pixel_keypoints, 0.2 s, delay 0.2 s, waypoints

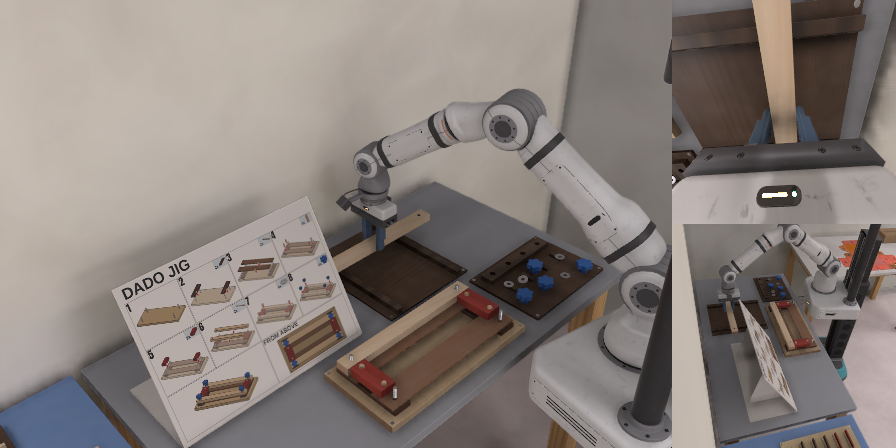R 92 42 1779, 4 83 55, -67 -39 64, 32. Base. Camera 1922, -4 -84 -55

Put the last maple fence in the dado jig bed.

R568468455571535462564530451 B500500500
